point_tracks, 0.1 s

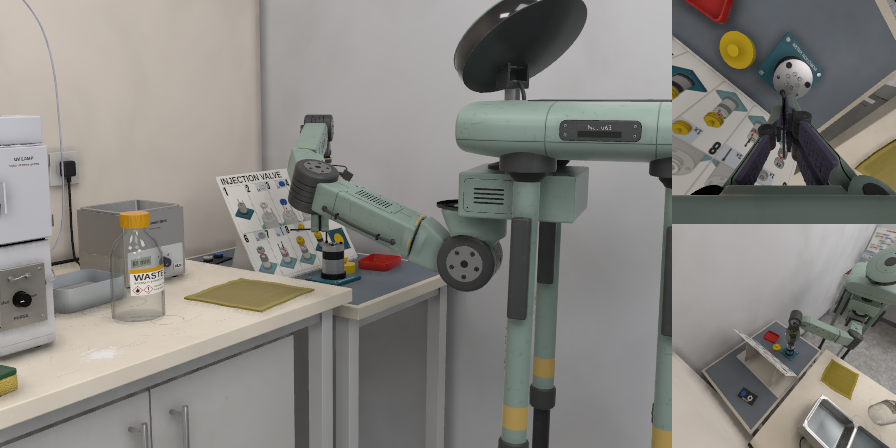R -42 3 2015, 0 99 17, 12 16 -98, 3. Base. Camera 477, 0 -99 -16
0: (318.2, 177.2, 1.995)
1: (318.1, 223.4, 2.027)
2: (319.1, 224.9, 2.004)
base: (0.000, 0.000, 0.000)

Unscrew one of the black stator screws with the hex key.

0: (320.2, 177.1, 1.988)
1: (318.2, 223.7, 2.016)
2: (322.5, 224.8, 2.000)
